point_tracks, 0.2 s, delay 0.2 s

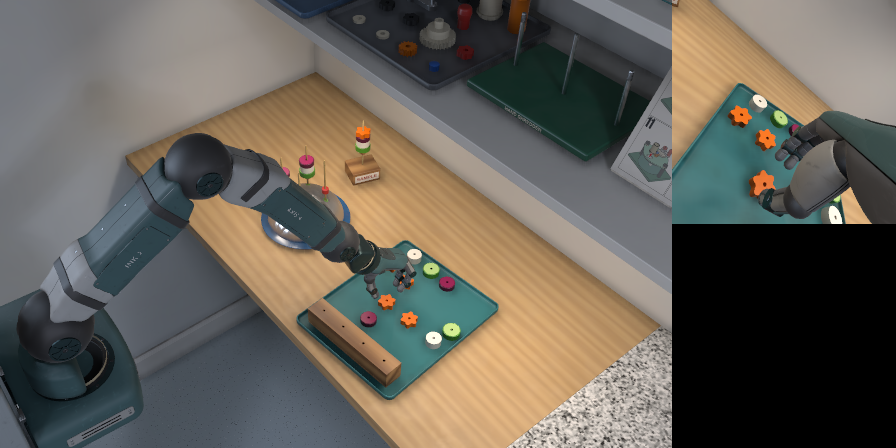R 103 130 1680, 3 71 70, 88 -35 31, 37, tips 15 21 124, 21 73 125, 4 73 125. Camera 1316, -1 -72 -70
0: (386.9, 246.2, 1.595)
1: (373.6, 292.2, 1.671)
2: (398.0, 281.7, 1.689)
3: (0.015, 0.021, 0.124)
4: (0.021, 0.073, 0.125)
5: (0.004, 0.073, 0.125)

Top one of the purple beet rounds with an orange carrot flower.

0: (387.1, 249.7, 1.600)
1: (373.8, 295.5, 1.676)
2: (398.3, 284.9, 1.694)
